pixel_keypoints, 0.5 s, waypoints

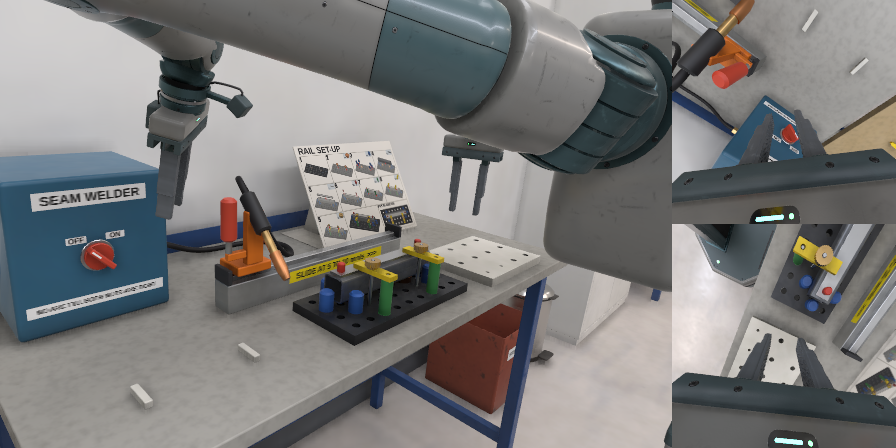R 303 -39 1132, -7 96 28, -88 -19 43, 44. L -267 -33 769, -28 83 48, -5 49 -87, 36. Base. Camera 444, 6 -96 -28

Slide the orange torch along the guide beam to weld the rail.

R658398571663472570637466569 L312401462288499491303467483 B500500500
